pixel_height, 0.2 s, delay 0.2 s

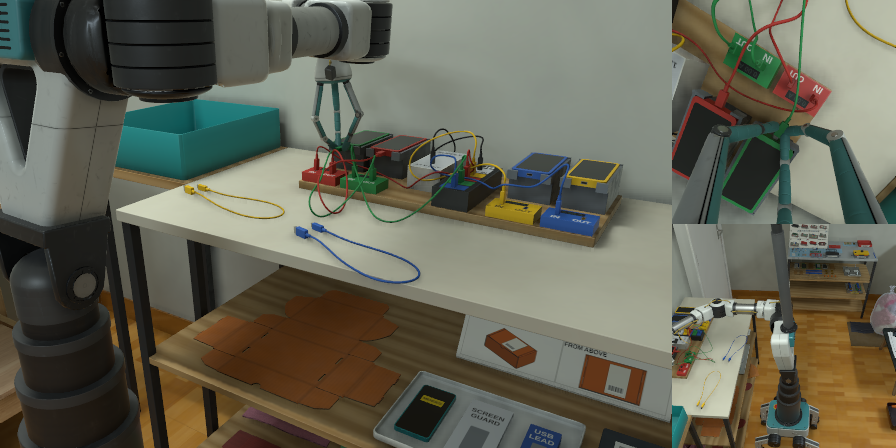R 5 322 1312, 7 100 -4, -84 8 54, 6, tips 0 -14 199, 2 5 198, -5 5 197. Base. Camera 403, 0 36 93, 100 0 0

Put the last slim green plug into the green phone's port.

R339145081500500500508t500520492i483484490m517488491 B500500500
